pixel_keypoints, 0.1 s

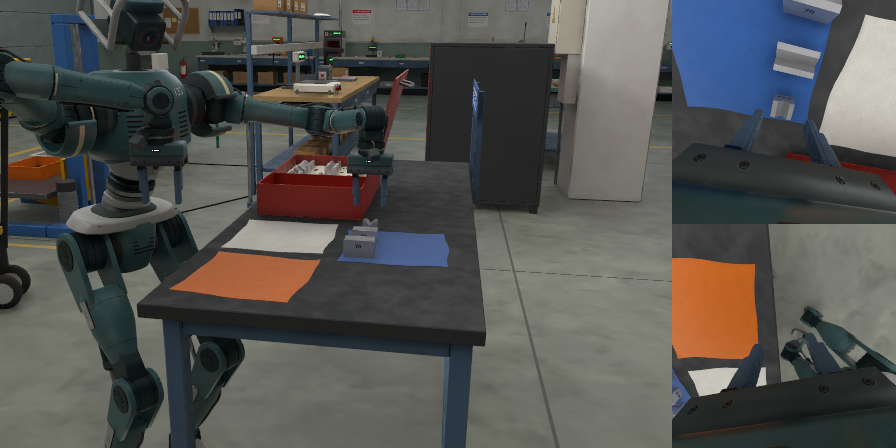R -373 -56 1397, -1 96 28, -100 -1 -1, 59. L 86 -58 1657, -1 96 27, -98 -6 18, 57. Base. Camera 503, 1 -96 -28

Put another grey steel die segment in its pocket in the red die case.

R323377500 L533398501518466501547469501 B500500500
